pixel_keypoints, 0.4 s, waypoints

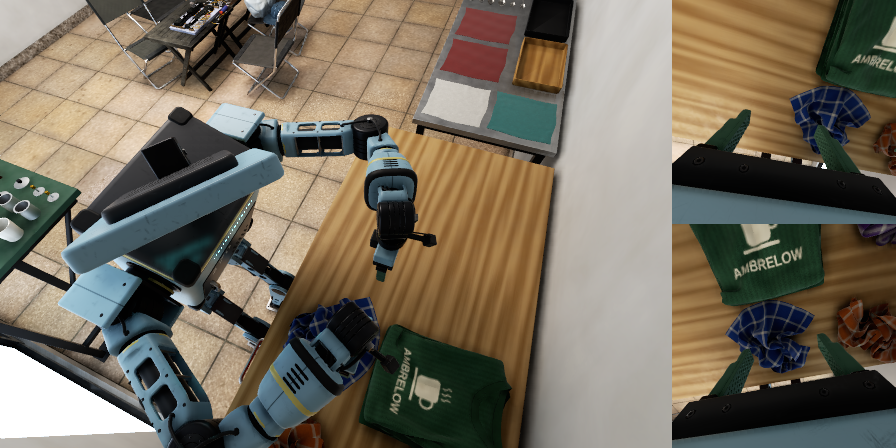R 39 291 770, 5 51 86, -37 81 -46, 89. L 132 95 871, 5 51 86, -38 80 -46, 89. Base. Camera 1852, -5 -51 -86

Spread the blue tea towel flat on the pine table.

R503692505509674502502739508 L545531511533584517551542503 B500500500
